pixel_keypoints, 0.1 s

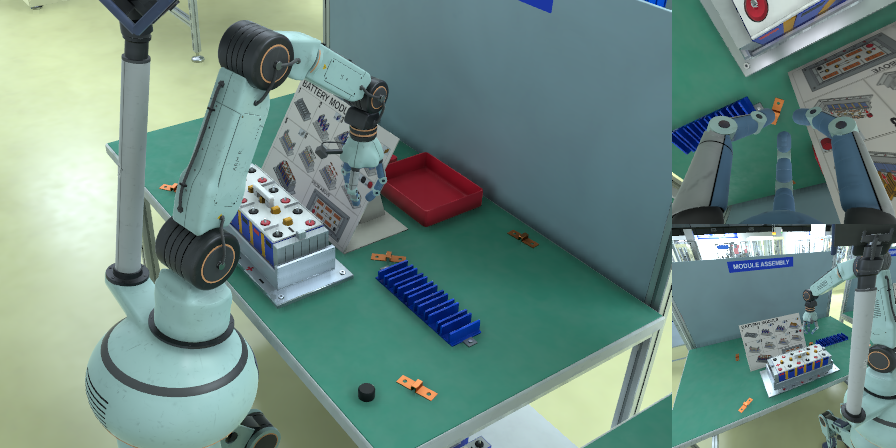R 53 -64 1860, -3 84 55, 37 -50 78, 25, tips 0 -21 147, 17 10 146, -18 10 147. Base. Camera 1153, 0 -83 -56

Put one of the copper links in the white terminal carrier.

R533391500527469498534453502t500500499i500500500m500499499 B500500500
